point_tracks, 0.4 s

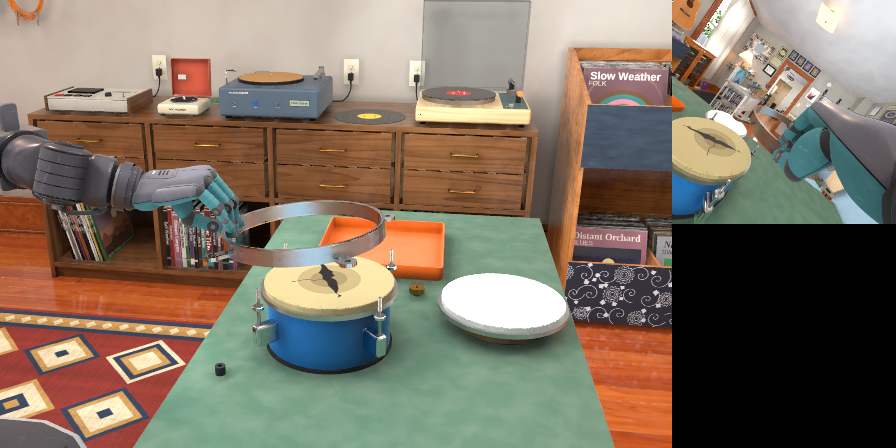R -148 3 996, 62 71 34, 78 -59 -19, 0, tips 16 40 120, 20 58 122, 4 51 122, -12 50 118, -27 60 107. Base. Camera 592, 0 -94 -35
0: (169.6, 162.4, 0.955)
1: (224.2, 229.7, 0.998)
2: (235.0, 221.2, 0.994)
3: (0.016, 0.040, 0.120)
4: (0.020, 0.058, 0.122)
5: (0.004, 0.051, 0.122)
6: (-0.012, 0.050, 0.118)
7: (-0.027, 0.060, 0.107)
base: (0.000, 0.000, 0.000)

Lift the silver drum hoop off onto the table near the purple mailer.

0: (147.0, 207.7, 0.897)
1: (203.2, 279.0, 0.940)
2: (214.9, 270.9, 0.935)
3: (0.023, 0.087, 0.080)
4: (0.020, 0.027, 0.106)
5: (0.005, 0.034, 0.111)
6: (-0.011, 0.046, 0.116)
7: (-0.028, 0.060, 0.107)
